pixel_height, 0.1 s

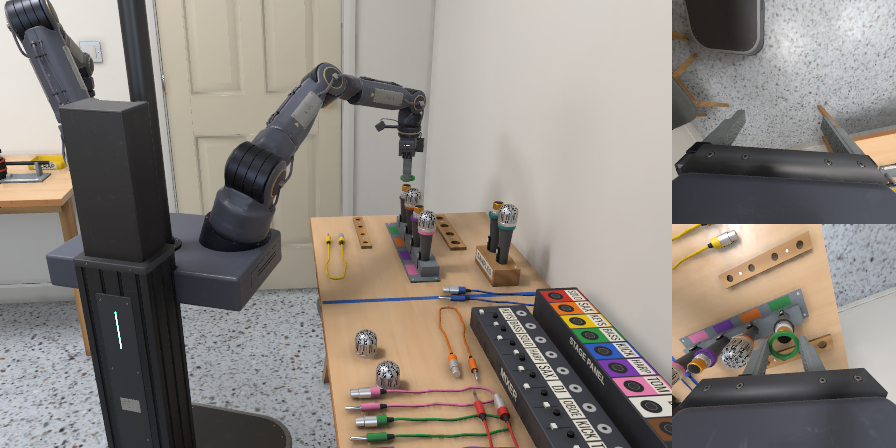R 214 548 1702, 0 100 0, 20 0 98, 42. L -717 447 1683, 0 100 0, -97 0 25, 110. Base. Camera 734, 0 38 92, 100 0 0

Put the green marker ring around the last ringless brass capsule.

R405181165500500500489 L089143287 B500500500
